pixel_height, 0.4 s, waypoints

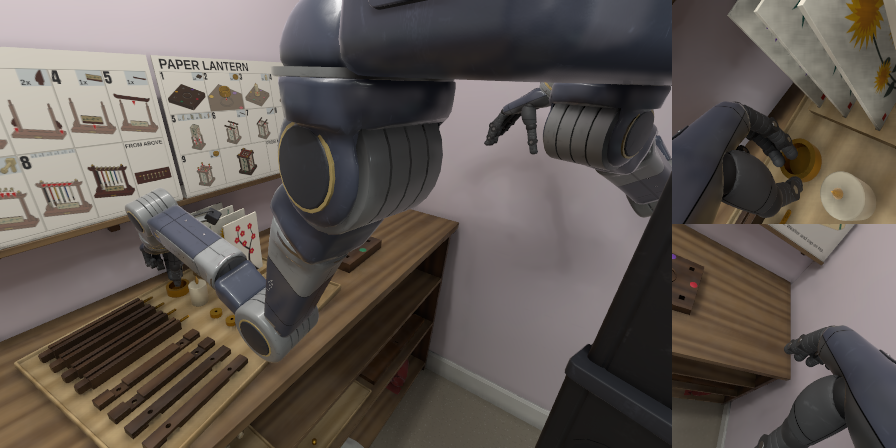R 440 152 836, 0 100 0, -54 0 84, 96, tips 15 -12 123, 21 106 124, 4 106 125, -13 107 122, -28 104 102. L -355 438 644, 0 100 0, 50 0 -87, 17, tips 15 -31 124, 24 -62 125, 6 -63 125, -10 -40 66, -22 -39 59. Base. Camera 498, 1 41 91, 100 -3 0

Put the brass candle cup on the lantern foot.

R509144346 L177281047500500500483t501491498i499504499m500505499r500500498l501500498 B500500500
